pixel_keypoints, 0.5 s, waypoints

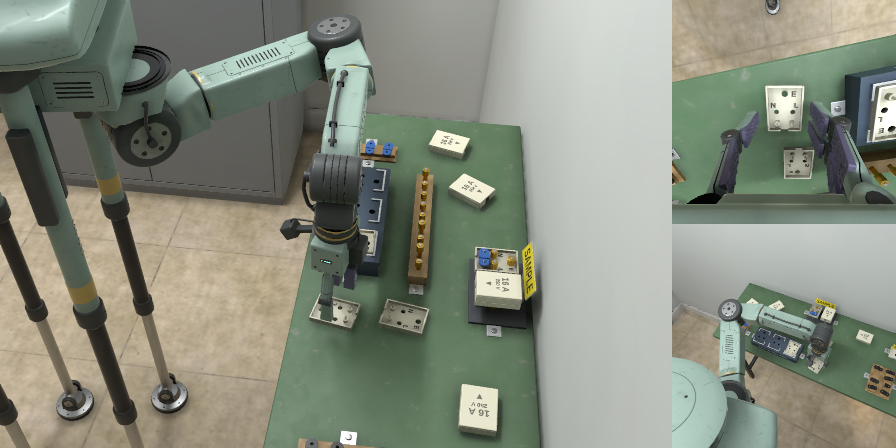R -2 114 1238, -1 72 69, 32 -66 68, 64. Base. Camera 993, 1 -72 -70

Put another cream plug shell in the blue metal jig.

R498543516489647515506592515 B500500500
